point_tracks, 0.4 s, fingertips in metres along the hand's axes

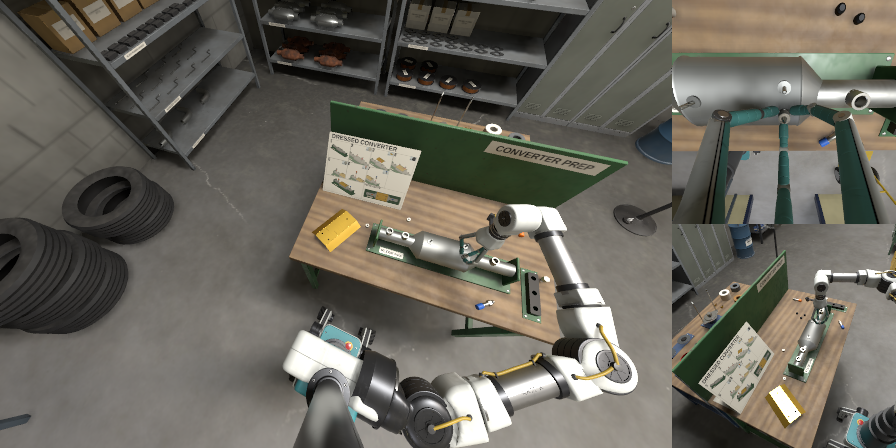R 519 125 895, 0 49 87, 67 65 -37, 21, tips 0 -16 199, 14 8 199, -16 8 200. Base. Camera 990, -1 -46 -89
0: (481.9, 241.9, 0.790)
1: (460.4, 250.8, 0.903)
2: (469.3, 257.9, 0.888)
3 thumb: (0.000, -0.016, 0.199)
4 index: (0.014, 0.008, 0.199)
5 middle: (-0.016, 0.008, 0.200)
base: (0.000, 0.000, 0.000)

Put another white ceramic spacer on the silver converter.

0: (482.6, 240.9, 0.785)
1: (460.2, 249.4, 0.899)
2: (470.6, 257.6, 0.882)
3 thumb: (0.000, -0.020, 0.199)
4 index: (0.017, 0.010, 0.199)
5 middle: (-0.018, 0.009, 0.200)
